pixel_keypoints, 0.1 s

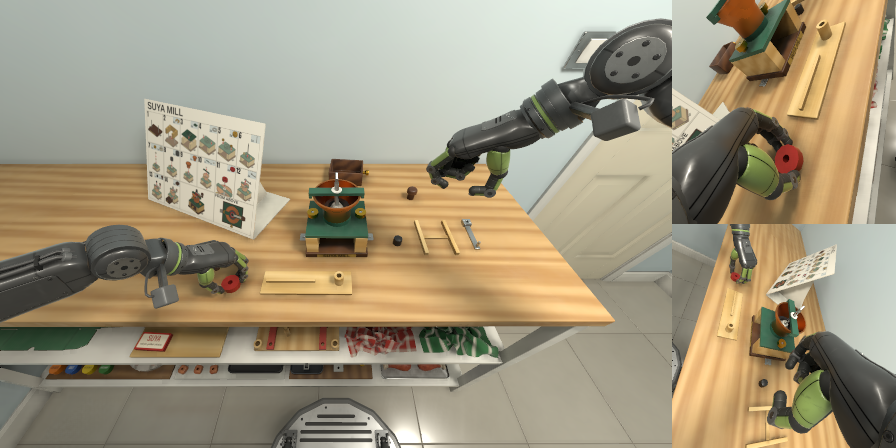R 211 -56 411, 1 70 72, -90 -30 30, 19, tips 17 23 106, 17 71 108, 6 44 74, -10 40 66, -22 39 59. L -241 133 536, 0 70 72, -71 51 -49, 31, tips 15 -23 124, 24 -69 125, 6 -69 125, -10 -41 58, -21 -40 53. Base. Head 0 46. Camera 497, 0 -70 -72

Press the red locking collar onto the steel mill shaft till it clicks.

R649348500632456498605446502t500500500i500500500m500500500r500500500l500500500 L373516453387577467402562455t501484496i499507498m500506498r500499498l500499499 B500500500 E500500
